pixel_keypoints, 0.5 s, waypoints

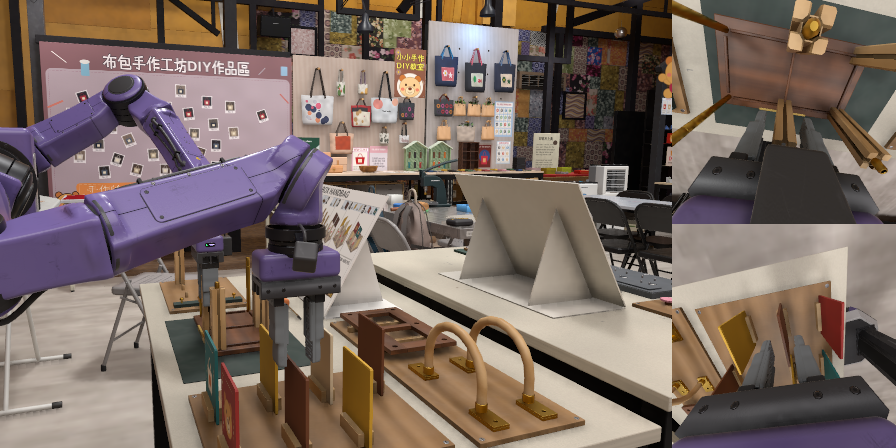R -47 152 667, 0 99 13, -93 4 -36, 30. L -247 138 1080, 0 99 14, 36 13 -92, 50. Base. Camera 363, 0 -99 -14

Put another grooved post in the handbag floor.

R459541500 L369484495374582495369570495 B500500500
